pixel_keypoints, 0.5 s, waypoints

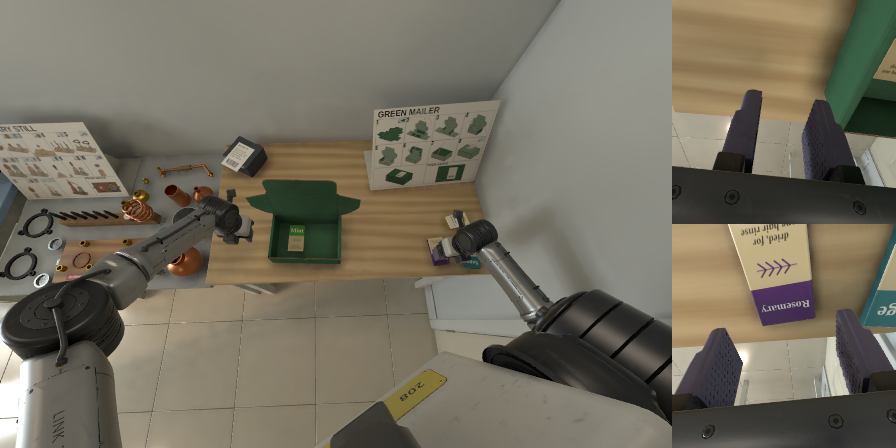R 371 95 817, 0 36 93, 99 -12 5, 72. L -292 35 775, 0 36 93, 100 3 -2, 34. Base. Head -31 69. Camera 1654, 0 -36 -93

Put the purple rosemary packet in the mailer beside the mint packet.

R616523584587540573615535573 L391494500
